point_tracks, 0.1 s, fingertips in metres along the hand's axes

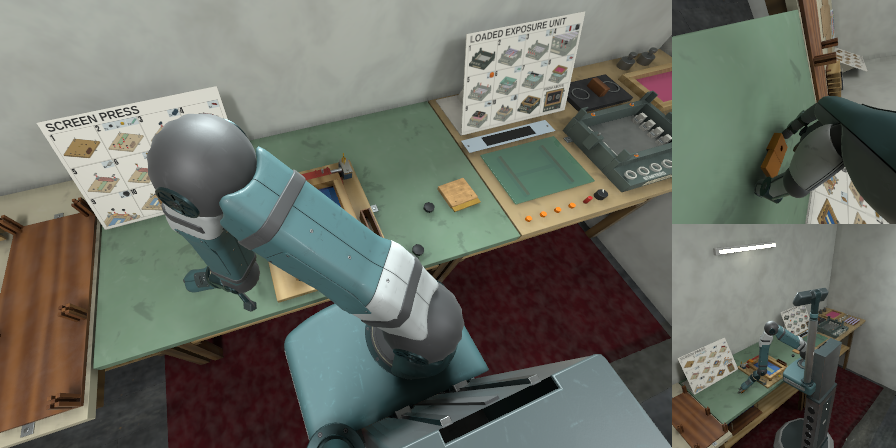R -325 131 813, -14 -4 99, -97 22 -13, 44, tips 16 6 125, 15 87 126, 6 43 74. Base. Camera 766, 0 -50 -87
0: (195.9, 284.2, 0.695)
1: (222.2, 270.4, 0.817)
2: (197.3, 276.4, 0.809)
3 thumb: (0.016, 0.006, 0.125)
4 index: (0.015, 0.087, 0.126)
5 middle: (0.006, 0.043, 0.074)
base: (0.000, 0.000, 0.000)

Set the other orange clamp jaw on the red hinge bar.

0: (195.8, 284.1, 0.695)
1: (221.1, 270.7, 0.817)
2: (198.3, 276.1, 0.810)
3 thumb: (0.015, 0.010, 0.125)
4 index: (0.015, 0.083, 0.126)
5 middle: (0.006, 0.043, 0.073)
